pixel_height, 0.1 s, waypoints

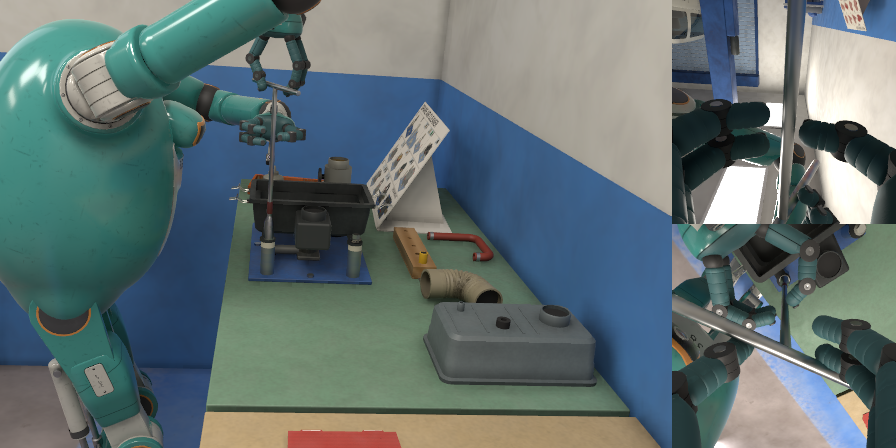R -99 186 1335, 0 100 0, 90 0 -44, 42, tips 0 -30 146, 12 28 147, -12 30 147. L -103 284 1326, 5 -1 -100, 100 0 5, 18, tips 0 18 129, 12 -17 130, -12 -17 131. Base. Camera 572, 2 32 95, 100 -7 0

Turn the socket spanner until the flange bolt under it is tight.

R275084387500474500498t500501500i500500500m500498500 L270137288500500500499t500499500i500500500m500500500 B500500500
